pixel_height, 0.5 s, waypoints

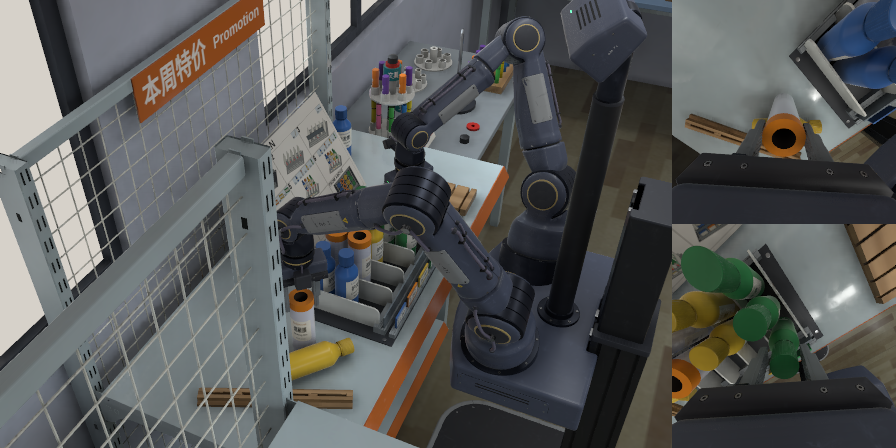R 147 1129 1417, 1 100 0, 83 -1 56, 45. L -96 1136 1126, 1 100 0, 96 -1 28, 52. Base. Camera 1278, -1 64 77, 100 2 0

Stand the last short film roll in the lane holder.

R403173239503500502513 L303264247500496500490 B500500500
